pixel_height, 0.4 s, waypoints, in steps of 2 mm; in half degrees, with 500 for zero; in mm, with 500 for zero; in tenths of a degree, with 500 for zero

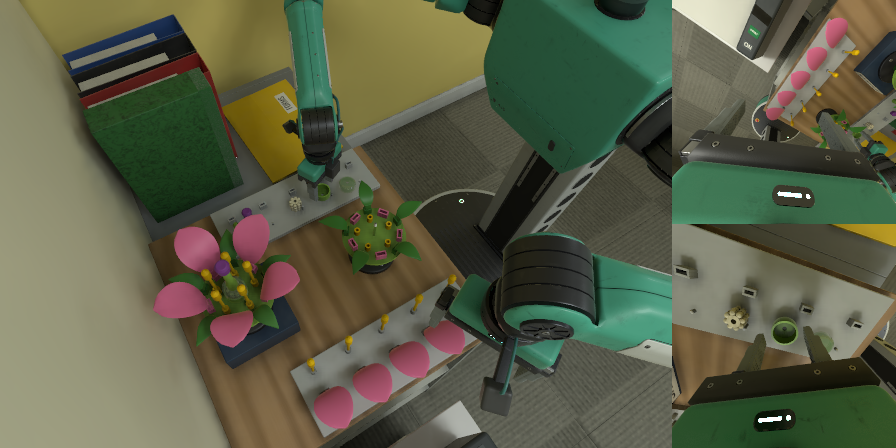R -42 862 597, 0 100 -1, 54 1 84, 56. L 178 558 139, 0 100 0, -82 0 58, 110. Base. Camera 1716, -1 87 50, 100 1 0

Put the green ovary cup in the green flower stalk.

R321188421 L477344579 B500500500
